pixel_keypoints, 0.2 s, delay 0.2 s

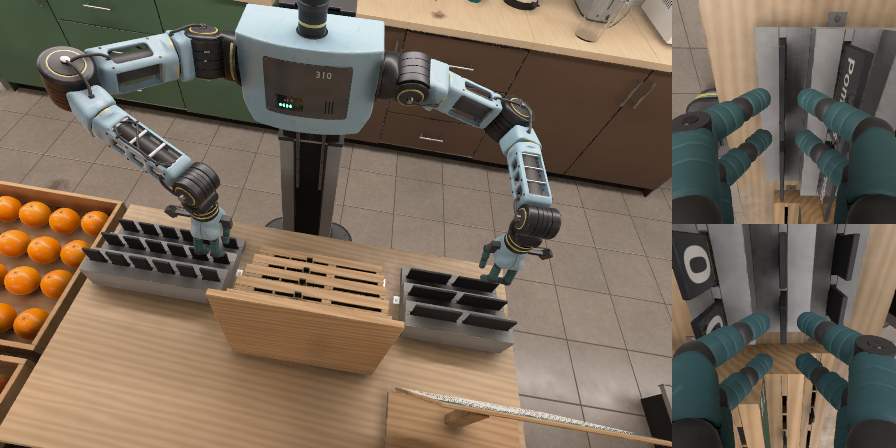R -290 50 909, -9 57 82, 14 -81 58, 19, tips 19 -18 131, 19 17 131, -19 17 131, -19 -17 131. L 392 120 950, -9 57 82, -14 81 -58, 19, tips 19 18 131, 19 -17 131, -19 -18 131, -19 17 131. Base. Camera 1754, 9 -57 -82

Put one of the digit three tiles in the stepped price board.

R374500536380548535384532530t500500500i500500500m500500500r500500500 L675533500653581498652557502t500501500i500500500m500500499r500500500 B500500500
